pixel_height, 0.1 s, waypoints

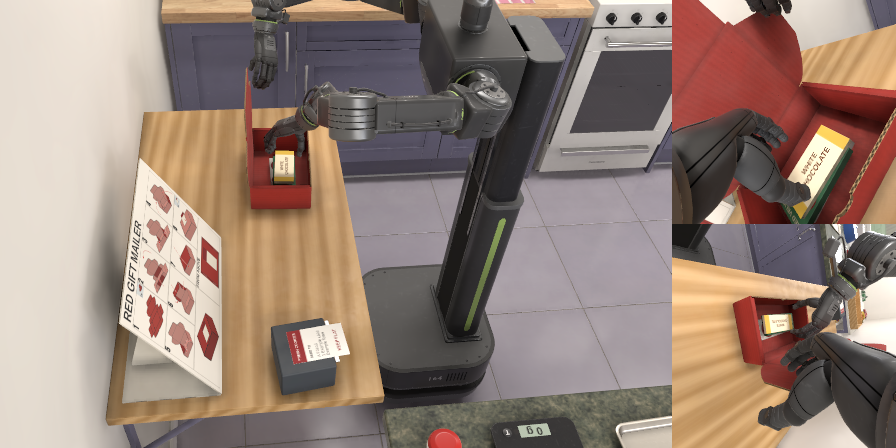R -154 1008 1491, -47 88 -3, 47 22 -86, 57, tips 12 4 104, 17 74 105, 4 74 105, -10 75 102, -23 76 91. L -70 1101 1308, -5 100 -8, 96 3 -28, 57, tips 13 -4 104, 18 -73 106, 3 -74 105, -11 -74 102, -22 -76 91. Base. Camera 1200, 4 72 69, 100 -5 0

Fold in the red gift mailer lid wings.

R256076192500501500499t500500500i500500500m500500500r500500500l500500500 L288146130491534503501t499500500i500499500m500499500r500499500l499500500 B500501500
